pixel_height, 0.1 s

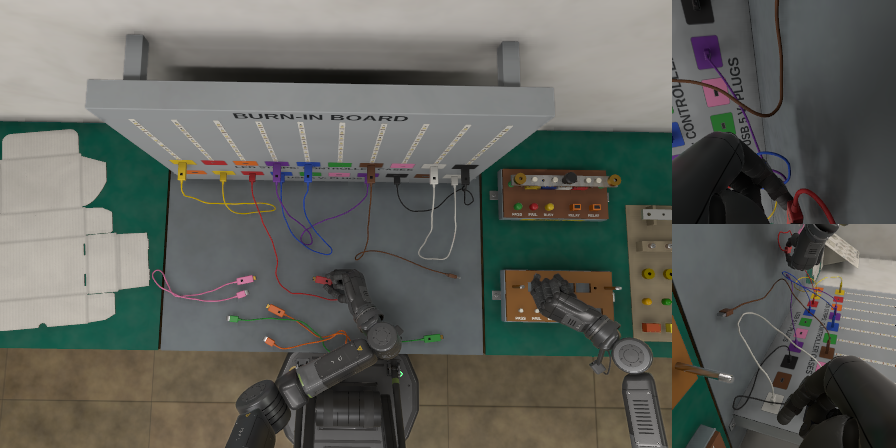R 485 1112 18, 1 59 81, -100 0 1, 16, tips 15 25 124, 15 69 125, 6 43 74, -10 40 66, -21 39 59. L -7 1247 15, -79 59 17, -21 0 -98, 4, tips 15 -33 124, 16 -59 125, 7 -45 64, -10 -41 58, -21 -41 52. Base. Camera 1275, 1 99 13, 100 -1 0

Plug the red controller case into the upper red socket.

R547278163t500500500i500500500m500500500r500500500l500500499 L328280060500500500496t502486496i503515495m500499498r499499498l500500500 B500500500
